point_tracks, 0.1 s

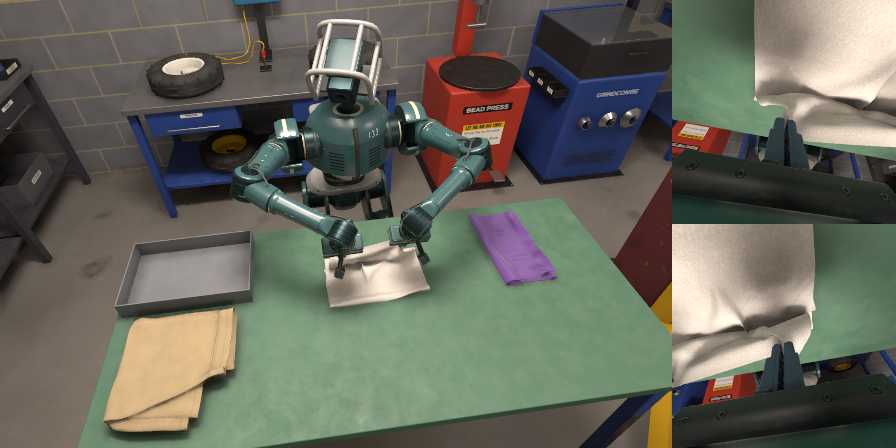R 17 89 1241, 0 31 95, -99 13 -4, 3. L 202 57 1262, -3 30 95, -99 11 -6, 3. Base. Camera 1823, -5 -73 -69
0: (341.3, 242.4, 1.126)
1: (344.6, 252.4, 1.241)
2: (337.0, 253.4, 1.240)
10: (409.4, 230.6, 1.147)
11: (397.9, 242.3, 1.261)
12: (405.3, 241.4, 1.263)
base: (0.000, 0.000, 0.000)

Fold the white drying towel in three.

0: (343.2, 249.2, 1.120)
1: (345.9, 257.0, 1.236)
2: (337.6, 258.1, 1.235)
10: (410.5, 236.9, 1.143)
11: (398.4, 246.1, 1.258)
12: (406.5, 245.1, 1.260)
